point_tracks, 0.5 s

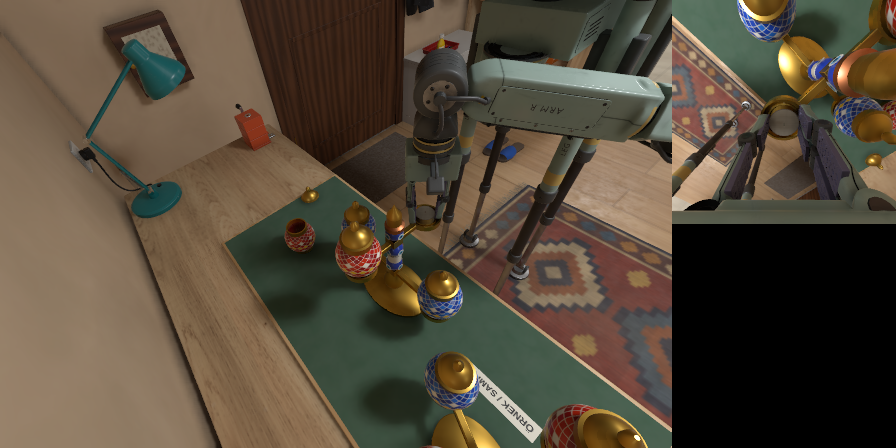R 174 -29 596, 14 65 75, -98 -1 19, 37. Base. Camera 664, -14 -65 -75
0: (430.4, 158.2, 0.506)
1: (439.9, 207.9, 0.590)
2: (409.7, 207.9, 0.601)
base: (0.000, 0.000, 0.000)

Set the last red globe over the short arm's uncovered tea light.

0: (430.4, 158.2, 0.506)
1: (448.2, 207.9, 0.587)
2: (401.9, 207.9, 0.604)
